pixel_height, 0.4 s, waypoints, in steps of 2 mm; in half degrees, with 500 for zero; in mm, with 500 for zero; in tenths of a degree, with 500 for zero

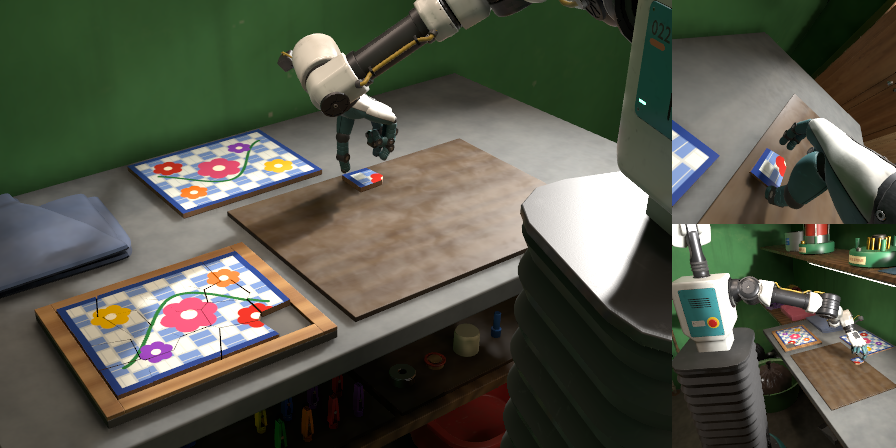R 39 694 1442, 0 100 0, 76 0 66, 63, tips 15 8 124, 24 86 125, 7 86 125, -10 40 66, -22 39 59. Base. Camera 1599, 0 49 87, 100 1 0

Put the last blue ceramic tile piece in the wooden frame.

R363172438500500500501t500500500i500500500m500500500r500500500l500500500 B500500500
